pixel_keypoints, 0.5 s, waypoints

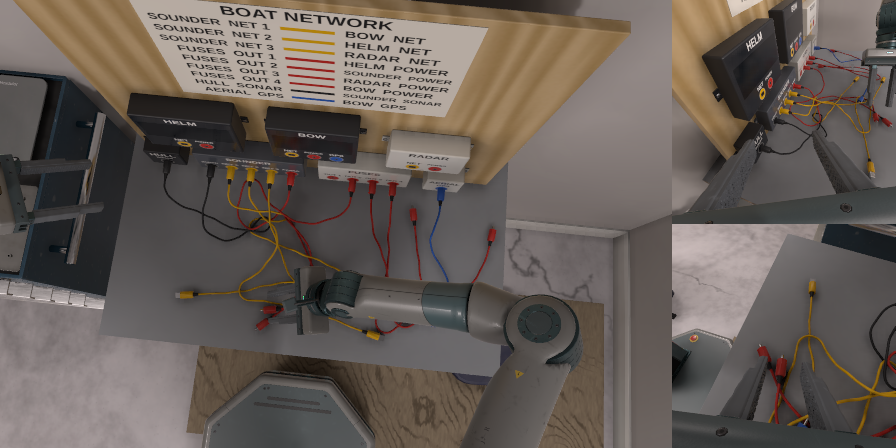R -131 179 1196, -59 20 78, -7 -98 21, 45. L -463 -71 1041, 76 -15 64, 35 92 -20, 77. Base. Camera 1271, 0 -21 -98

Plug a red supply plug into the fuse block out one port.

R467617537438637536437611531 L183453500261479500247405501 B500500500
